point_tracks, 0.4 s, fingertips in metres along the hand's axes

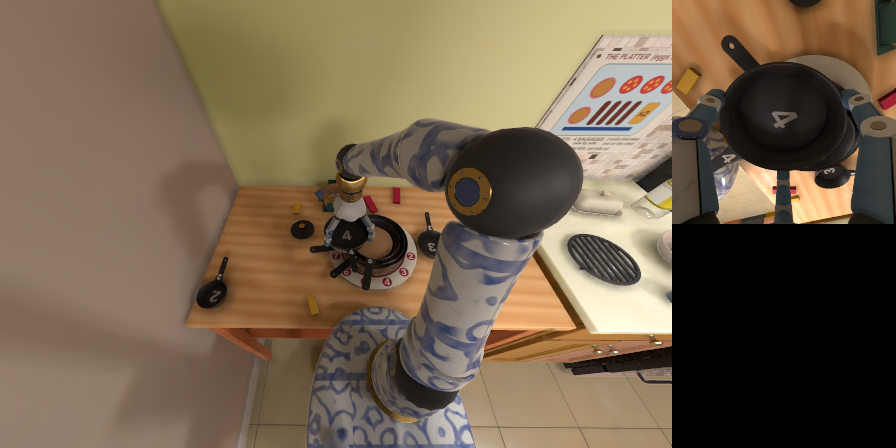R 36 18 688, 0 62 79, 80 -47 37, 133, tips 0 -77 148, 66 36 147, -62 35 147. Base. Head 0 52. Camera 706, 0 -62 -78
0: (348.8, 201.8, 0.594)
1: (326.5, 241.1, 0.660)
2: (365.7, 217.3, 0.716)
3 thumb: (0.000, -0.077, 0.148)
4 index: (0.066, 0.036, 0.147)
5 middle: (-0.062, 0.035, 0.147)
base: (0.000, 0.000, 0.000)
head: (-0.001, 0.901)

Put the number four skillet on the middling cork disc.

0: (377.7, 201.5, 0.616)
1: (357.4, 240.3, 0.682)
2: (386.1, 216.0, 0.740)
3 thumb: (0.000, -0.044, 0.151)
4 index: (0.023, 0.011, 0.148)
5 middle: (-0.022, 0.009, 0.146)
